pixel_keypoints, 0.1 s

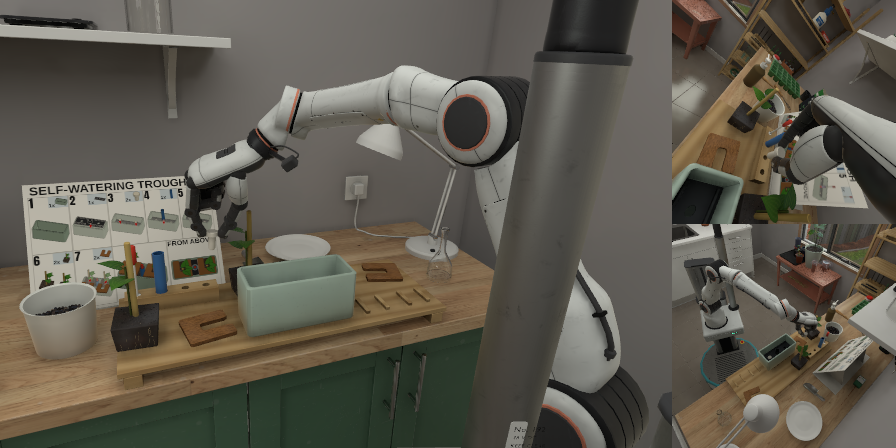R -253 10 919, -21 85 49, -96 -8 -28, 8, tips 22 44 176, 22 85 178, 9 63 90, -15 60 80, -31 59 73. Base. Camera 579, 5 -93 -35

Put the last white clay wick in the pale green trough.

R408435507404516497394515495t501508498i501492498m500501499r500501499l501500500 B500500500
